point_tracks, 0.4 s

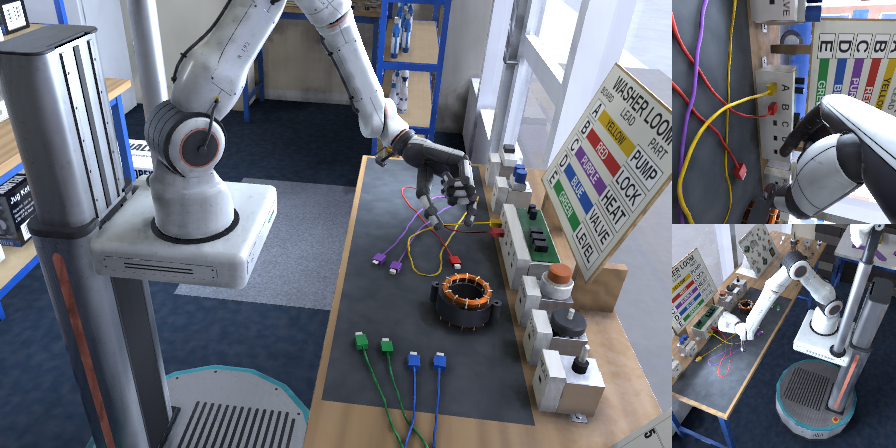R 256 -9 1210, 11 93 -36, 99 -9 9, 27, tips 21 33 177, 22 100 178, 9 62 105, -14 57 93, -30 56 84. Base. Camera 1555, 3 -85 -52
0: (441.9, 169.8, 1.252)
1: (441.6, 219.7, 1.208)
2: (462.2, 217.8, 1.212)
3: (0.021, 0.033, 0.177)
4: (0.022, 0.100, 0.178)
5: (0.009, 0.062, 0.105)
6: (-0.014, 0.057, 0.093)
7: (-0.030, 0.056, 0.084)
base: (0.000, 0.000, 0.000)

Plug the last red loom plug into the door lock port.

0: (441.8, 172.6, 1.255)
1: (441.2, 222.3, 1.209)
2: (461.8, 220.5, 1.213)
4: (0.021, 0.099, 0.178)
6: (-0.014, 0.057, 0.094)
7: (-0.030, 0.055, 0.085)
